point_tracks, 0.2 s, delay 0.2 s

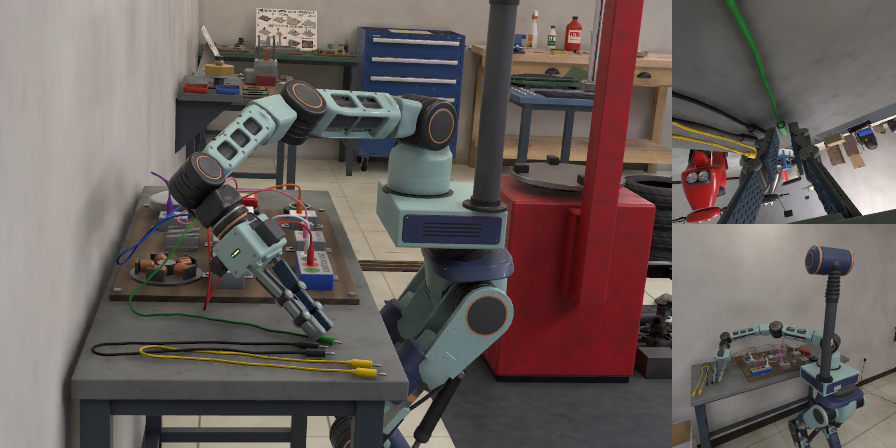R -31 148 1474, 64 76 -8, 37 -21 90, 18. Base. Camera 548, 5 -97 -25
0: (263.0, 260.8, 1.484)
1: (309.0, 326.4, 1.457)
2: (318.9, 318.7, 1.491)
base: (0.000, 0.000, 0.000)

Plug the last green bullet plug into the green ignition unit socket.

0: (265.9, 265.9, 1.484)
1: (311.9, 331.6, 1.457)
2: (321.7, 323.8, 1.491)
